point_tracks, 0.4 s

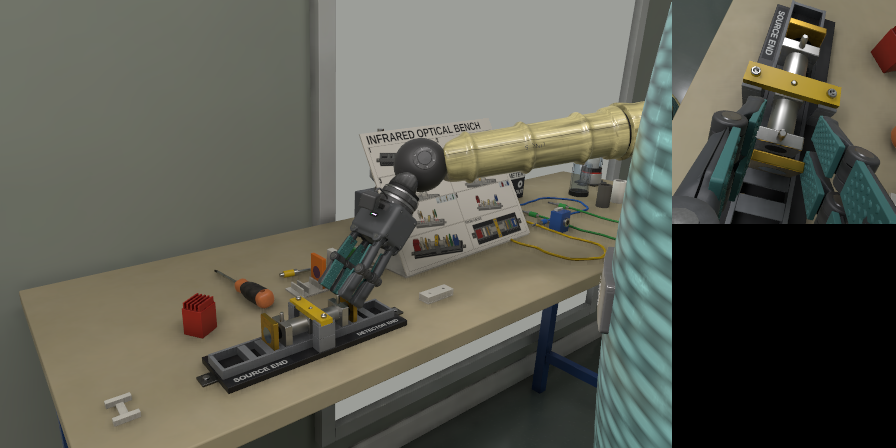R 14 97 831, -54 83 -14, -58 -24 78, 39. Camera 433, 0 -95 -32
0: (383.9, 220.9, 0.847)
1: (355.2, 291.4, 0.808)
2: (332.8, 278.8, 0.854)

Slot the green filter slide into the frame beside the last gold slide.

0: (383.6, 221.2, 0.848)
1: (357.9, 293.5, 0.802)
2: (329.9, 277.6, 0.860)
